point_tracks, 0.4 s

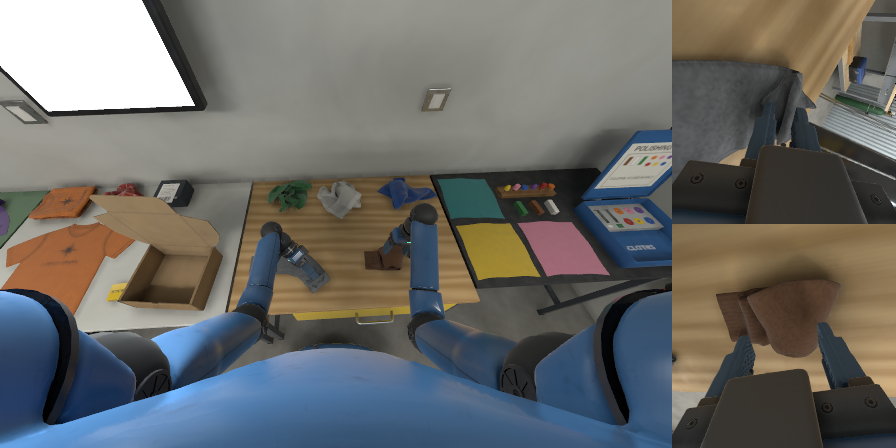R 225 100 851, -17 56 81, 98 5 18, 68. L -86 192 843, 62 73 27, 42 -3 -91, 20. Base. Head 0 56. Camera 1642, 0 -56 -83
0: (407.9, 232.7, 0.754)
1: (383.1, 249.0, 0.843)
2: (404.9, 249.6, 0.859)
10: (290.6, 251.7, 0.811)
11: (314.0, 274.9, 0.825)
12: (310.5, 273.0, 0.861)
base: (0.000, 0.000, 0.000)
head: (0.001, 0.977)

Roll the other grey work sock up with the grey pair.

10: (288.3, 248.0, 0.776)
11: (311.3, 270.6, 0.816)
12: (306.4, 266.6, 0.852)
